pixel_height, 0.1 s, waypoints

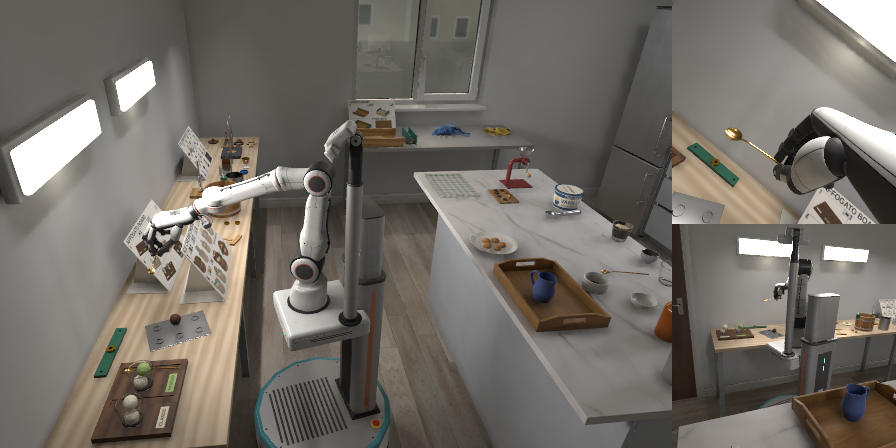R -651 907 1465, -41 91 -11, -87 -42 -25, 0, tips 21 57 175, 30 79 177, 5 78 175, -16 62 160, -25 46 102. Base. Camera 1242, 1 47 88, 100 -1 0

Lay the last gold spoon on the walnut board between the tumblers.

R148264327483524502500t500510496i500495498m500495498r500500500l501500500 B500500500
